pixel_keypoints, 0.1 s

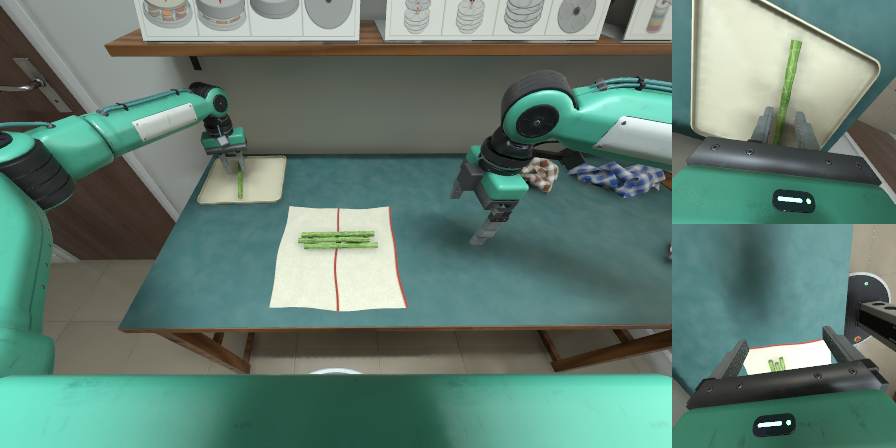R 257 -18 469, 0 64 77, 2 77 -64, 110. L -315 -175 750, 0 63 78, -97 20 -16, 33. Base. Head 0 50. Camera 1294, 0 -64 -77

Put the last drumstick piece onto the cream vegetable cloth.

R660410500 L386365503 B500500500 E500499
